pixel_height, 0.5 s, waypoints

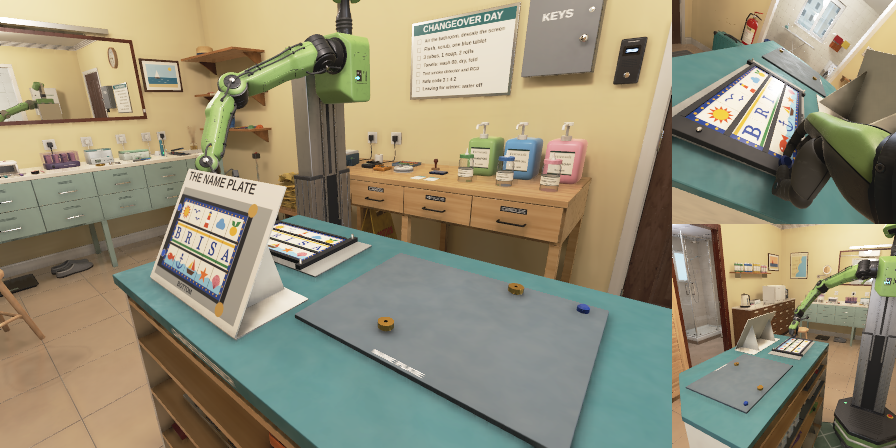R -295 347 979, 6 100 0, 66 -4 -75, 6, tips 18 32 106, 18 61 108, 6 45 63, -10 43 56. Base. Camera 367, -1 32 95, 100 3 0

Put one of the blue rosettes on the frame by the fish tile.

R240234016499500501494t500504498i501494498m500499501r500499501 B500500500
